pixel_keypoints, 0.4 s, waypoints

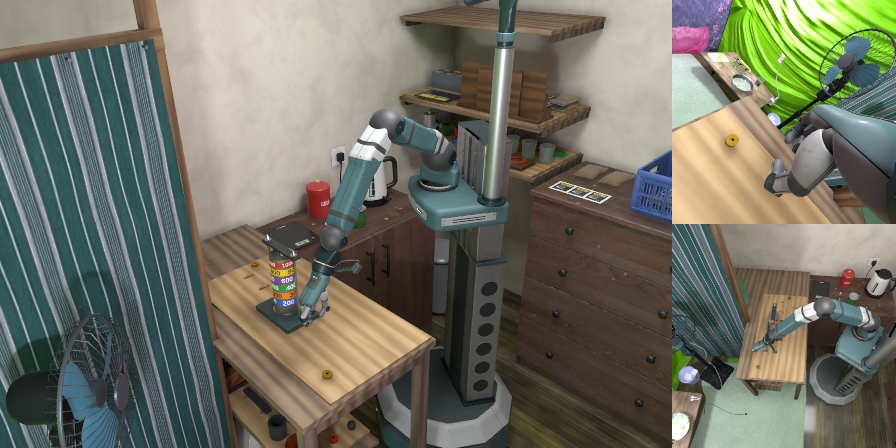R -57 270 1568, 5 88 47, -65 39 -65, 18, tips 17 24 107, 17 70 108, 6 43 74. Base. Camera 1116, -5 -88 -46

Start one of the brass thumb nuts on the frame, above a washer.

R487646484494692487484707481t500500500i500500500m500500499 B500500500
